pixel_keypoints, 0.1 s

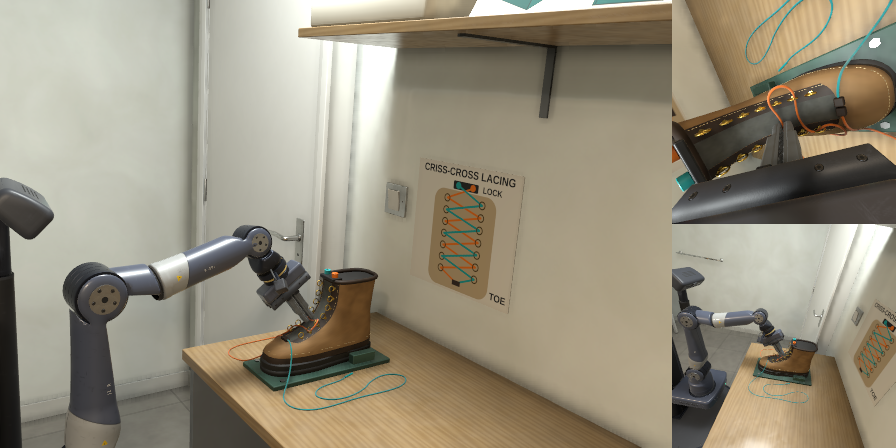R -69 208 1465, 50 76 41, -71 63 -32, 3. Base. Camera 642, 6 -98 -21

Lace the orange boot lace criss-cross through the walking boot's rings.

R441577500474626501463642499 B500500500
